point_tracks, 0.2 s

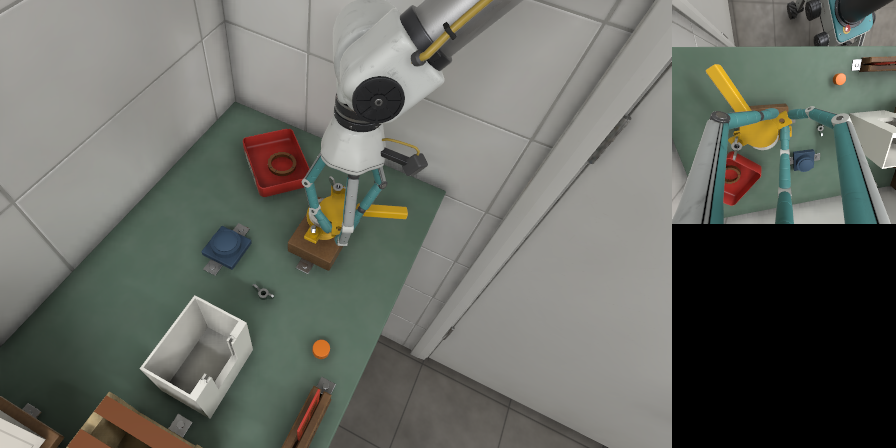R 6 11 682, -10 67 74, -84 34 -43, 17, tips 0 -16 198, 10 7 198, -14 10 199. Base. Camera 674, 8 -55 -83
0: (348.7, 170.0, 0.594)
1: (348.9, 225.8, 0.690)
2: (328.2, 234.4, 0.674)
3: (0.000, -0.016, 0.198)
4: (0.010, 0.007, 0.198)
5: (-0.014, 0.010, 0.199)
base: (0.000, 0.000, 0.000)

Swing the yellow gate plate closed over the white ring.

0: (328.2, 162.5, 0.594)
1: (324.6, 224.7, 0.682)
2: (310.1, 225.3, 0.677)
3: (0.000, -0.003, 0.194)
4: (-0.005, -0.003, 0.191)
5: (0.004, -0.005, 0.191)
